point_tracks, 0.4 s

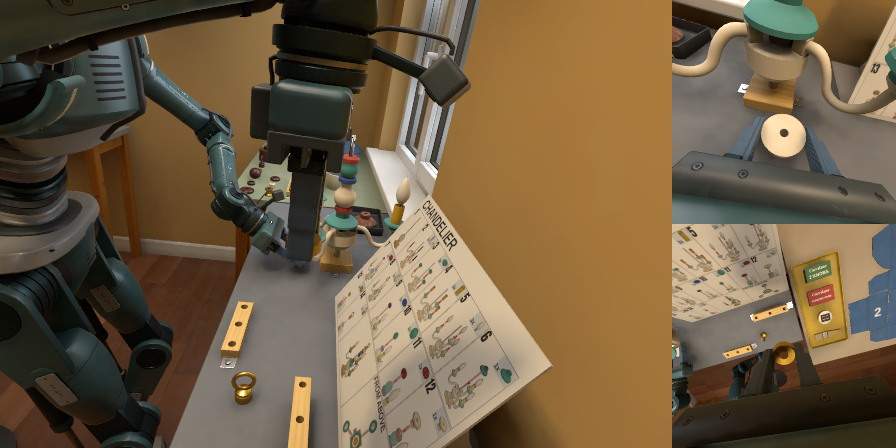R -27 9 302, -13 90 42, -6 42 -91, 29. L -86 75 877, 76 58 29, 2 43 -90, 55. Base. Camera 483, 12 -90 -42
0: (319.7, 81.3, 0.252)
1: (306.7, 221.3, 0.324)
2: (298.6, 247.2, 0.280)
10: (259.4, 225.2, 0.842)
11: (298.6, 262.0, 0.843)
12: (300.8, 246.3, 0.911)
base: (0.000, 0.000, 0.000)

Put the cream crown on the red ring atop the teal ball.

0: (319.6, 81.0, 0.252)
1: (304.5, 227.9, 0.311)
2: (301.2, 238.4, 0.293)
10: (261.0, 189.8, 0.805)
11: (302.1, 227.3, 0.811)
12: (303.9, 215.4, 0.870)
